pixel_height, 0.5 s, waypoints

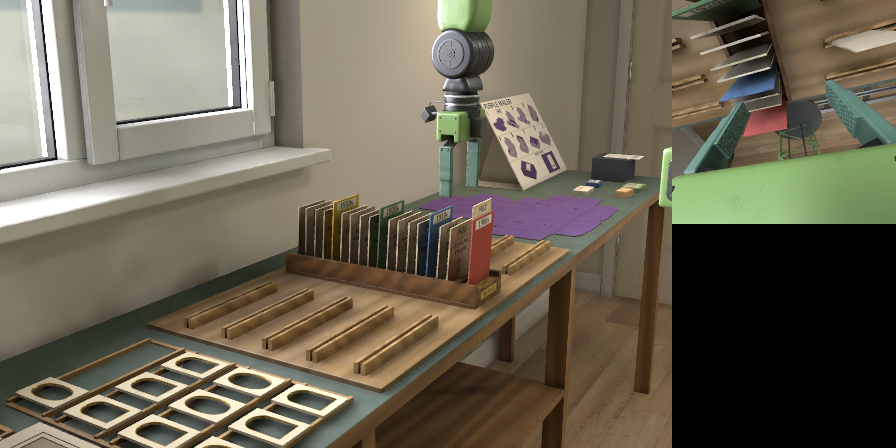R 228 284 1435, 0 100 0, 56 0 83, 104. Camera 489, 0 24 97, 100 2 0

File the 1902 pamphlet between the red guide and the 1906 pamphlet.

R481189165500500500500
